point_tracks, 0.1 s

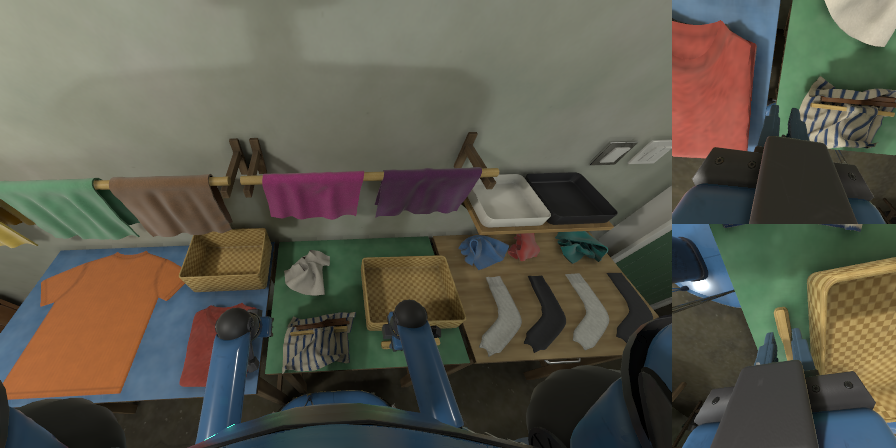R 177 356 792, 0 61 79, -5 -79 61, 24. L -216 317 778, 4 41 91, 100 -6 -2, 16. Base. Head -3 52. Camera 1684, 0 -62 -78
0: (400.3, 327.4, 0.697)
1: (394.0, 346.6, 0.779)
2: (391.3, 331.4, 0.806)
10: (249.7, 326.3, 0.669)
11: (269.3, 327.9, 0.778)
12: (257.5, 328.5, 0.779)
base: (0.000, 0.000, 0.000)
head: (-0.053, 0.900)

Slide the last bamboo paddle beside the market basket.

0: (384.2, 327.5, 0.689)
1: (379.4, 346.3, 0.771)
2: (377.1, 330.9, 0.798)
10: (258.0, 328.5, 0.674)
11: (277.6, 330.5, 0.781)
12: (267.3, 331.1, 0.783)
